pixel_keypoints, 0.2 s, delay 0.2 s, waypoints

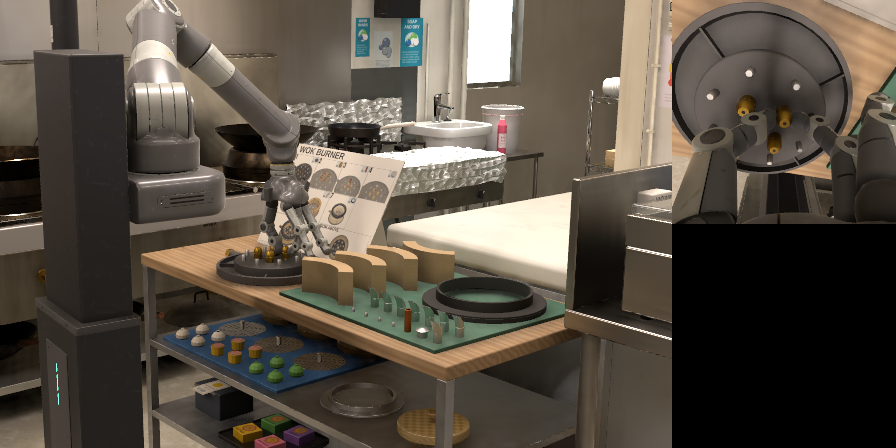R -123 55 2428, 3 98 18, 81 8 -58, 15, tips 0 -20 176, 30 103 174, 0 18 178, -30 99 175. Camera 632, 1 -98 -21

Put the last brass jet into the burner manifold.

R449459501449531500449533500t500510496i500505496m500486495r500500500
